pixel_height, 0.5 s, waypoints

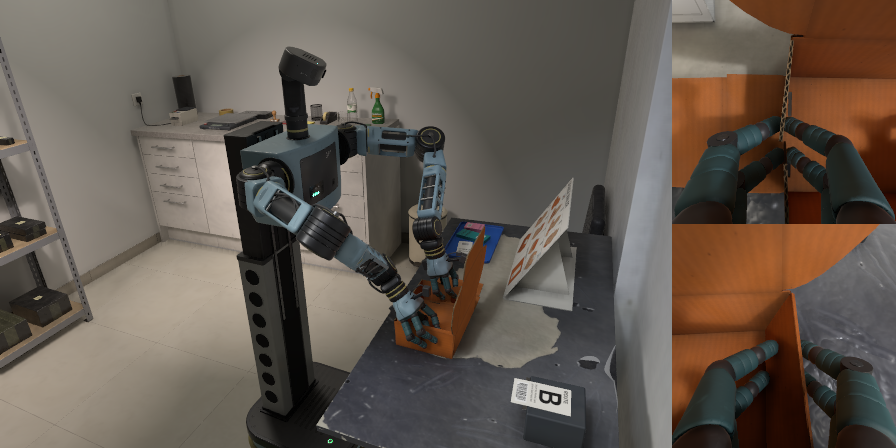R 194 812 1042, 54 75 -37, -52 -4 -85, 15, tips 19 -13 130, 19 19 130, -19 20 130, -19 -23 130. L 285 818 1248, 28 95 -15, -46 0 -89, 0, tips 18 5 129, 19 -8 129, -19 -6 128, -19 8 129. Base. Camera 856, -3 41 91, 100 7 0

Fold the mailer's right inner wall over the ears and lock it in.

R430336044500500500485t500511495i500481493m500483494r500516495 L448294037500500500500t500487493i500512495m500513494r500484492 B500500500
